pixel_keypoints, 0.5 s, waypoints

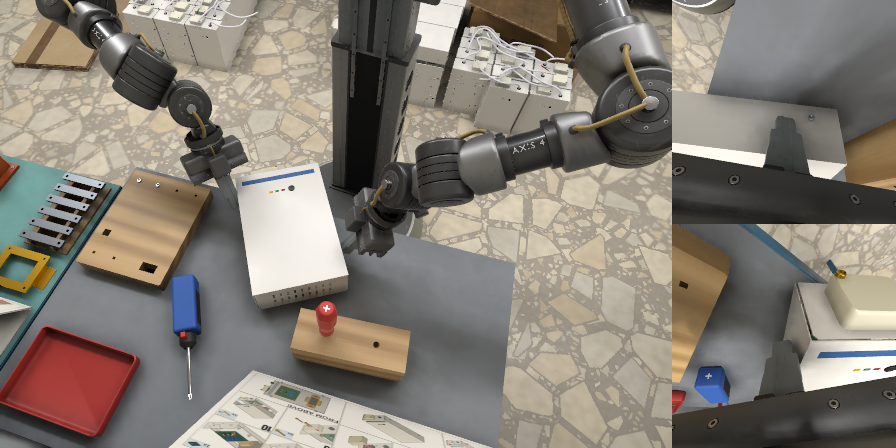R -206 -45 880, 25 80 55, 85 -45 28, 0. L 21 43 833, -44 49 76, 9 86 -50, 0. Base. Camera 794, 0 -51 -86

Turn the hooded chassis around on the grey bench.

R403355533419439530430430532 L517523463486575465486560465 B500500500
